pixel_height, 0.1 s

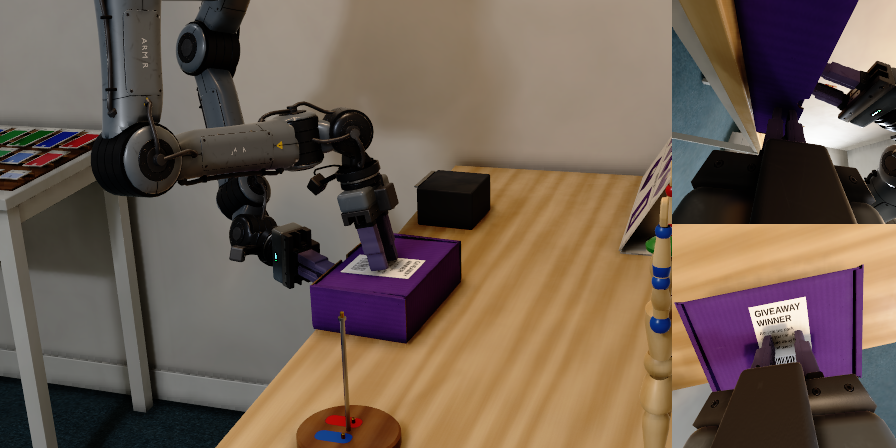R 39 643 1575, 23 97 -10, -42 0 -91, 30. L -49 680 1608, 63 7 -78, 4 -100 -5, 8. Base. Camera 730, -2 35 94, 100 5 0

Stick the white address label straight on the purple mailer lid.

R367257084501500501499 L328273050500500500501 B500500500
